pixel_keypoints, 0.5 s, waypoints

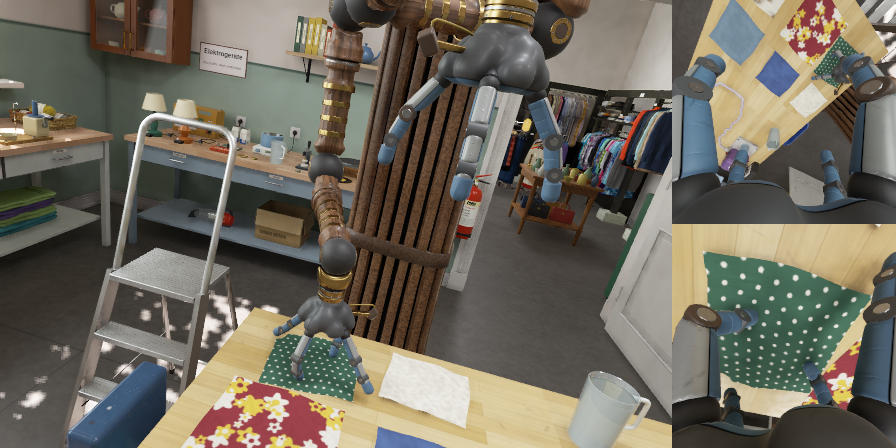R -43 332 1007, -17 93 34, -59 18 -78, 105, tips 0 -61 179, 143 0 160, -3 63 179, -138 0 164. L 175 -73 567, -16 93 34, -93 -26 25, 195, tips 0 110 179, 110 0 179, 0 -110 179, -110 0 179. Camera 1524, 17 -93 -34

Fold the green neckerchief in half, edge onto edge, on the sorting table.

R510652493516700490486731497t500505498i499500500m503493499r495500496 L654281499552393499712448499
